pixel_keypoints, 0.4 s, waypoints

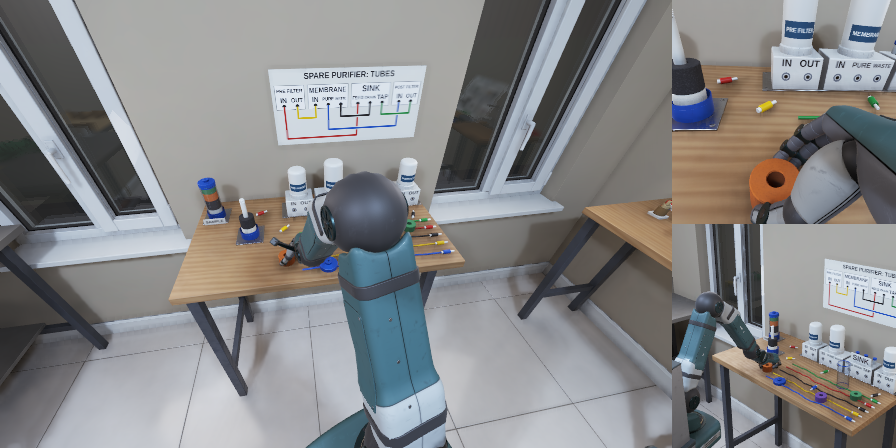R -158 101 859, -57 54 62, 27 -59 76, 43, tips 15 14 124, 21 72 125, 4 72 125. Base. Camera 636, 0 -79 -62

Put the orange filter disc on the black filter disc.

R464490462443529471449514460t501520497i499486497m500491498 B499500500
